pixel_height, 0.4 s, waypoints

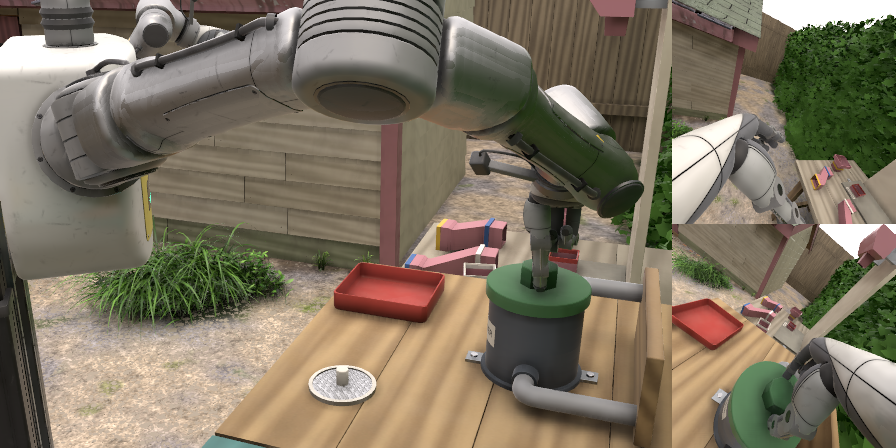R 258 388 883, 0 100 0, 34 0 94, 35, tips 13 15 134, 16 86 136, 7 47 80, -11 43 71. L -169 246 1625, 75 57 -32, -34 -8 -94, 104, tips 9 10 133, 25 -112 135, 7 -113 135, -11 -113 131. Base. Camera 535, 0 35 94, 100 1 0

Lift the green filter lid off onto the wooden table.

R540267147499496500477t502510501i500488500m500500499r500500500 L256067290500500500500 B500500500
